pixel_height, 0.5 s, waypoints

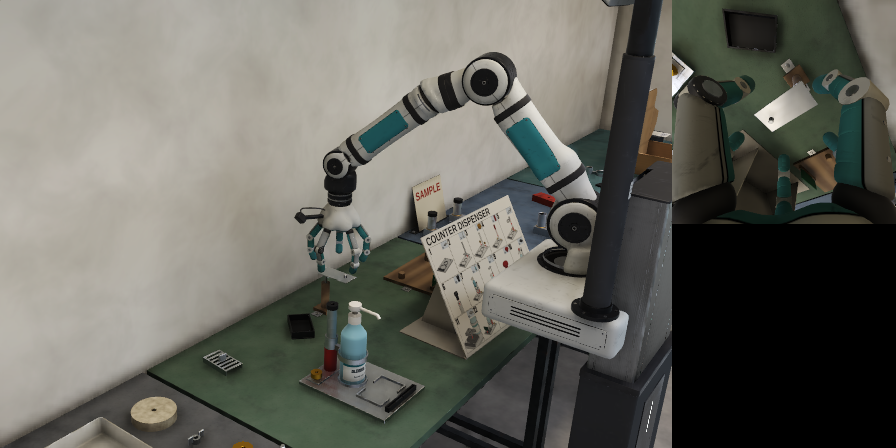R 29 786 1744, 0 100 0, 62 0 78, 111, tips 0 -64 147, 61 -20 147, 37 51 147, -37 51 147, -61 -20 147. Base. Camera 943, 1 37 93, 100 -3 0

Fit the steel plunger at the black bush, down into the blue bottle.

R335278101500499500501t500501500i500500500m500500500r500500500l500500500 B500500500
